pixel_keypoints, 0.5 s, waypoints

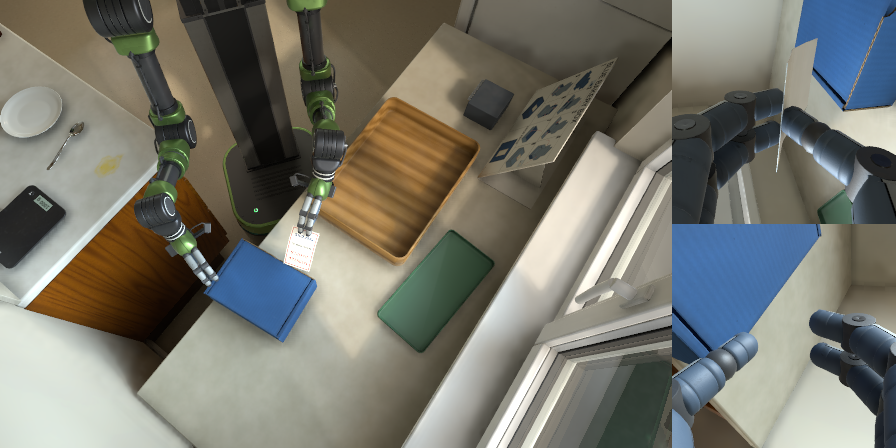R -339 143 1205, 54 81 23, 29 7 -95, 32, tips 0 -25 145, 12 24 146, -12 24 146. L -80 14 1195, -32 95 -1, 15 6 99, 0, tips 0 6 145, 12 -7 146, -12 -7 146. Base. Camera 2120, -3 -37 -93

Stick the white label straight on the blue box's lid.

R347524500374574503374580497t500499499i500500500m500500500 L453484502435544510432543504t500490495i500508497m500508497 B500500500
